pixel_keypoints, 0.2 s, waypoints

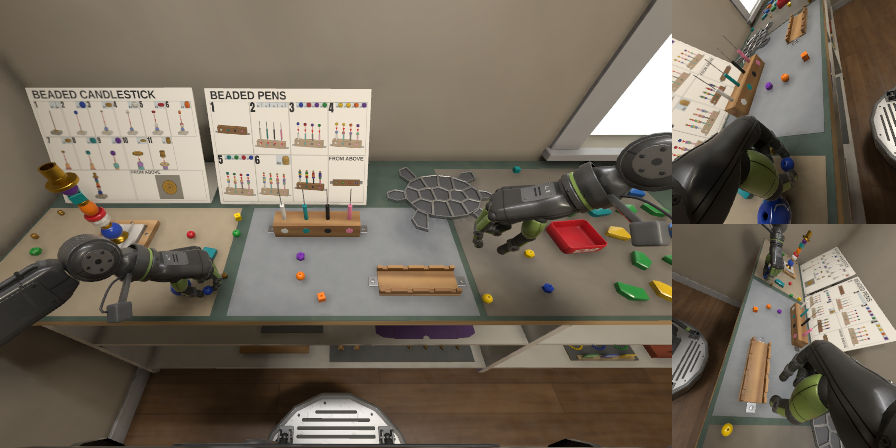R 278 38 484, -1 65 76, -94 -27 22, 12, tips 15 28 124, 15 66 126, 6 44 74, -10 40 66, -21 39 59. L -283 144 596, 0 63 77, -86 39 -32, 7, tips 15 -30 124, 15 -62 125, 6 -44 68, -10 -40 61, -21 -39 55. Base. Head 0 50. Camera 567, 0 -64 -77

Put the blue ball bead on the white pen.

R690457500665535499642525501t500500500i500499500m500500500r500500500l501500499 L343538460363588468373582464t501494498i501507498m500500497r500499498l500500499 B500500500
